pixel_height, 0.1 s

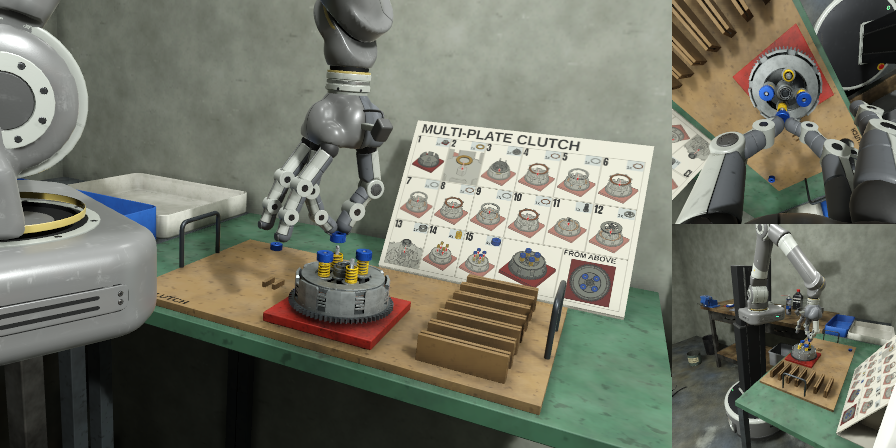R 18 211 836, 0 100 0, -89 0 -45, 0, tips 0 -12 176, 30 94 176, 0 11 178, -30 95 176. Camera 360, 2 25 97, 100 -7 0

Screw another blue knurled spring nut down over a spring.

R336225138500498500500t500508496i500500500m500485493r500500500
